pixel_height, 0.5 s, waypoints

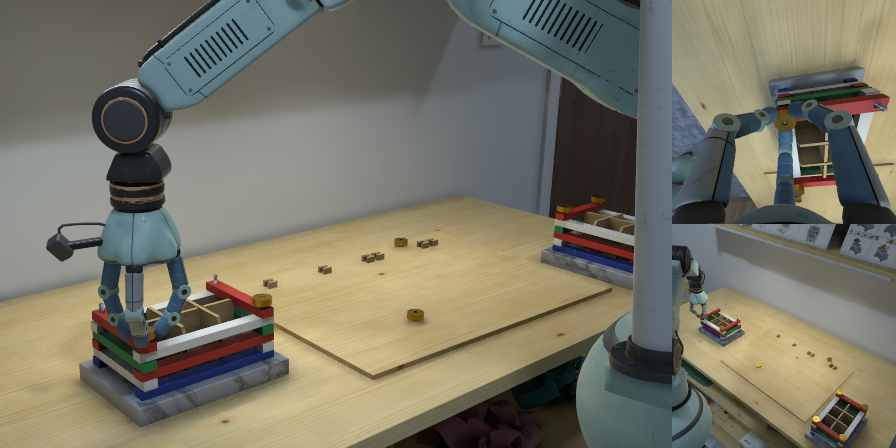R -218 404 929, 0 100 0, -3 0 100, 20, tips 0 -17 146, 19 3 146, -14 11 146. Base. Camera 514, 0 28 96, 100 -1 0

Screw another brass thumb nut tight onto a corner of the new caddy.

R144328110500495500485t500518490i471497485m519481486 B500500500
